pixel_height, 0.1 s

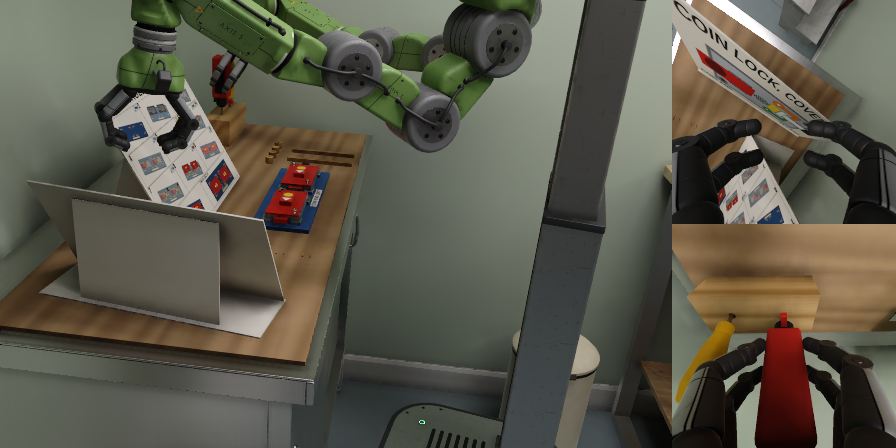R -269 455 1877, -50 87 5, -10 0 -99, 38, tips 18 -26 148, 18 28 148, -18 28 147, -18 -27 147. L -265 356 1026, -13 99 -5, -91 -14 -38, 45, tips 18 31 131, 18 -30 131, -18 -30 131, -18 29 130. Base. Camera 621, 3 41 91, 100 -6 0

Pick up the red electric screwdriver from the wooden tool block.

R222082166500500500483t500521491i500469487m500470488r500529488 L143148265500500500499t500499500i500500500m500501499r500500500 B500500500
